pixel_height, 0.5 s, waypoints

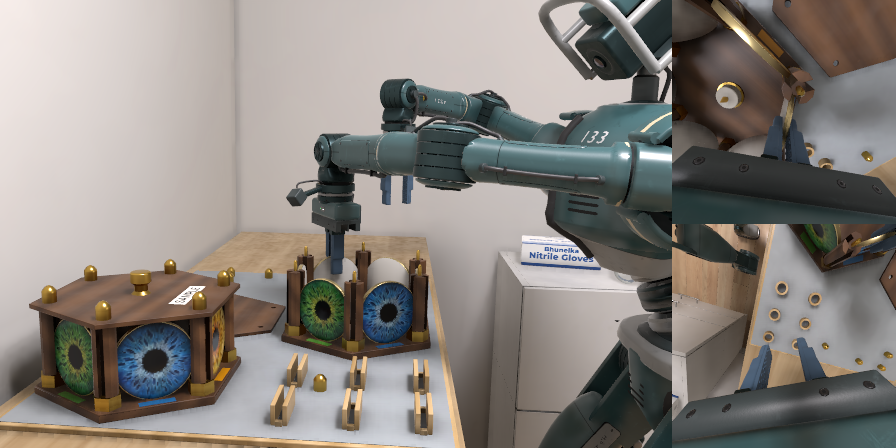R 126 168 1333, 0 100 0, -91 0 -41, 36. L 1 272 1160, 0 100 0, -41 0 91, 6. Base. Camera 373, 0 17 99, 100 -1 0

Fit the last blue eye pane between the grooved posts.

R369210182488525503516 L334256118500500500511 B500500500
